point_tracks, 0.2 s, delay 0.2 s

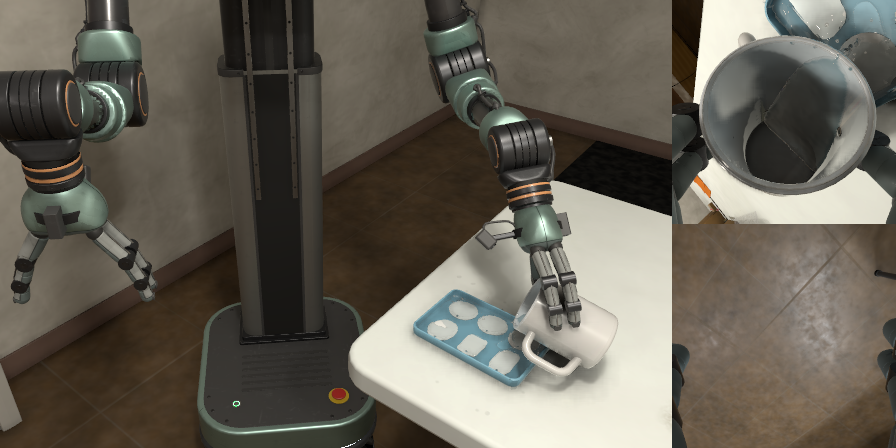R -302 78 768, 0 84 54, 99 -5 9, 126, tips 0 -75 146, 12 74 147, -12 74 147. L 295 121 854, 18 98 -12, 12 10 99, 72, tips 0 46 145, 12 -43 147, -12 -43 146. Camera 632, 0 -85 -53
0: (61.9, 201.5, 0.703)
1: (21.3, 291.2, 0.761)
2: (146.2, 283.6, 0.774)
3: (0.000, -0.075, 0.146)
4: (0.012, 0.074, 0.147)
5: (-0.012, 0.074, 0.147)
10: (535.4, 226.1, 0.868)
11: (547.8, 312.2, 0.899)
12: (563.2, 314.9, 0.808)
13: (0.000, 0.046, 0.145)
14: (0.012, -0.043, 0.147)
15: (-0.012, -0.043, 0.146)

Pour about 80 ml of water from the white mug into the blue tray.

0: (62.1, 201.5, 0.703)
1: (21.4, 291.3, 0.761)
2: (146.4, 283.6, 0.774)
10: (580.4, 216.0, 0.834)
11: (562.7, 302.8, 0.875)
12: (587.8, 312.0, 0.798)
13: (0.000, 0.009, 0.137)
14: (0.012, -0.015, 0.142)
15: (-0.012, -0.014, 0.141)
